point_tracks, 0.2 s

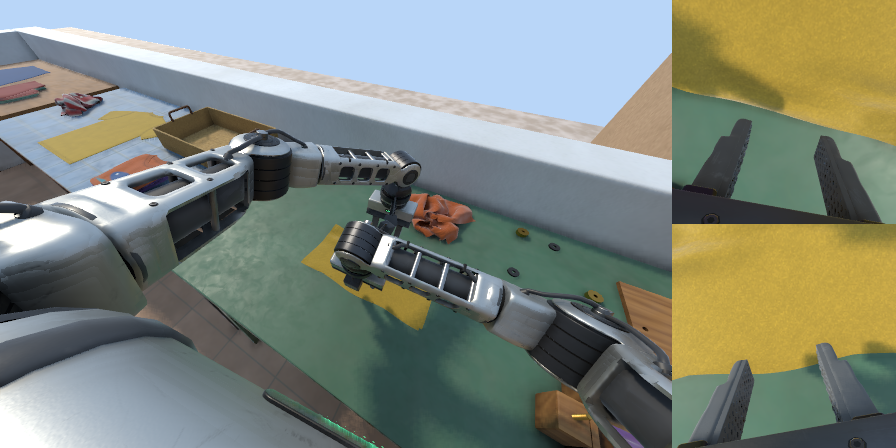R 61 128 532, 13 46 88, 88 35 -31, 50. L 135 28 625, -2 69 72, -88 -36 32, 50. Base. Head 23 48. Camera 549, 0 -67 -74
0: (359.1, 261.5, 0.427)
1: (347.5, 270.8, 0.543)
2: (374.5, 283.5, 0.521)
10: (392.3, 200.1, 0.539)
11: (371.9, 228.6, 0.636)
12: (395.6, 237.9, 0.614)
base: (0.000, 0.000, 0.000)
head: (0.394, 0.839)

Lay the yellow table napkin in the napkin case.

0: (355.2, 261.7, 0.425)
1: (345.4, 270.7, 0.542)
2: (371.7, 284.7, 0.518)
10: (393.4, 200.7, 0.537)
11: (373.2, 228.7, 0.636)
12: (396.6, 238.9, 0.611)
